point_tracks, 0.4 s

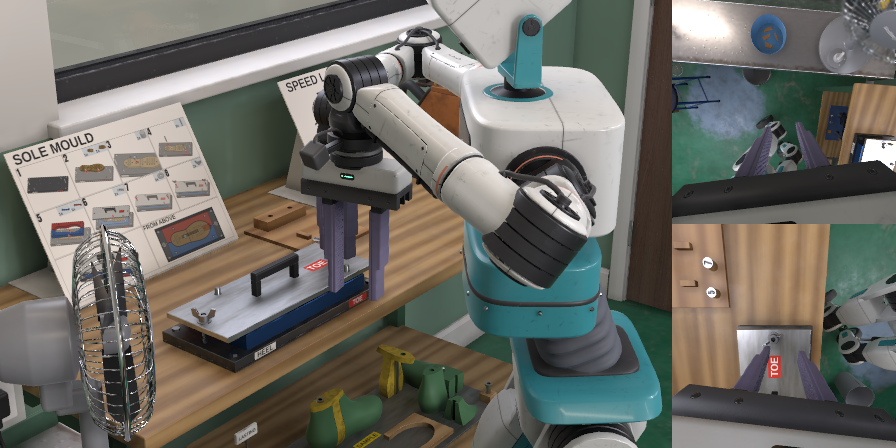R 3 41 2011, 2 92 38, 67 27 -69, 51. L 25 76 1397, 1 93 38, -89 -17 42, 45. Base. Camera 887, -1 -93 -38
0: (335.4, 183.1, 1.965)
1: (323.6, 239.9, 2.035)
2: (349.9, 251.2, 1.986)
10: (355.2, 193.9, 1.351)
11: (332.2, 278.5, 1.410)
12: (378.5, 288.4, 1.383)
base: (0.000, 0.000, 0.000)

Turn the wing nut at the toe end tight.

0: (352.2, 176.9, 1.997)
1: (338.5, 233.2, 2.066)
2: (367.3, 243.5, 2.020)
10: (355.0, 193.9, 1.351)
11: (332.1, 278.5, 1.411)
12: (378.3, 288.4, 1.383)
